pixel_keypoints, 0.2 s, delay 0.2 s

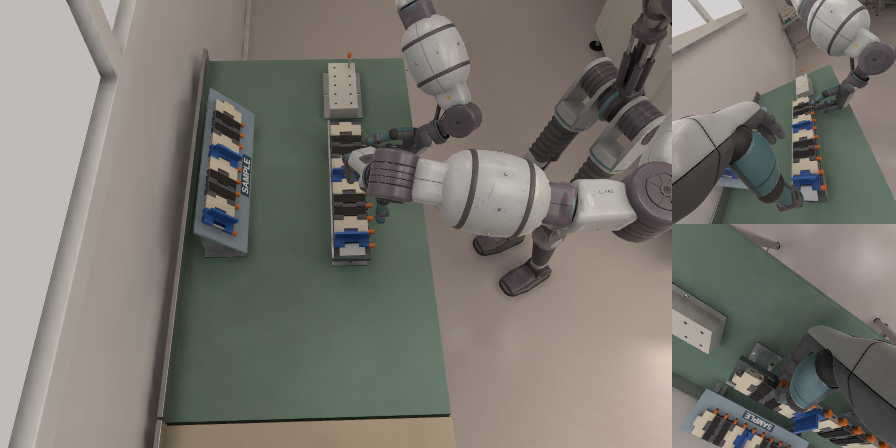R 94 -207 1546, -100 4 2, 4 52 85, 2, tips 22 41 153, 25 71 155, 8 56 79. L 69 -62 1230, -1 53 85, 39 78 -48, 94, tips 21 0 153, 30 -115 155, 6 -115 155. Base. Camera 1282, 1 -53 -85

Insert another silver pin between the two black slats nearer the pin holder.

R586379498541376496541388501t500494500i499508499m500499507 L535403500544488499519423501t500500500m500499500 B500500500
